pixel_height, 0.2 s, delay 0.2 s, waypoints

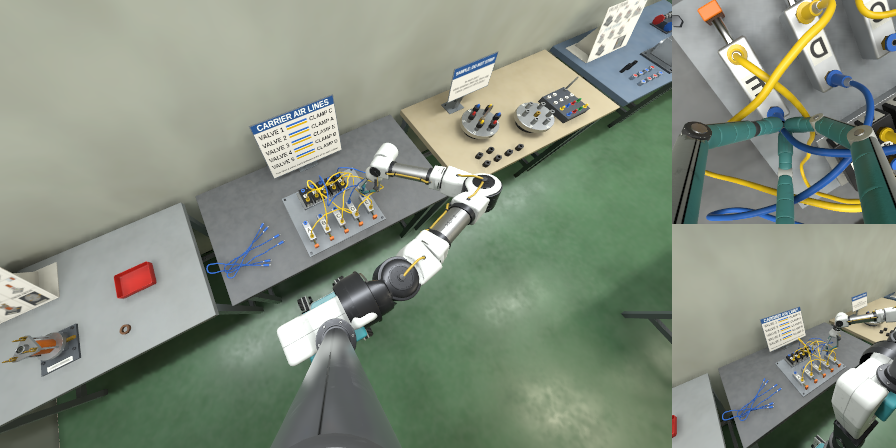R 139 1041 583, -20 98 0, -83 -17 53, 2, tips 0 -8 199, 5 4 200, -5 5 200. Base. Head -28 69. Camera 1141, 0 93 36, 100 0 0

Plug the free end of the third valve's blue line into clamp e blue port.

R363191091500500500521t500519493i476485488m524484488 B500500500 E501500
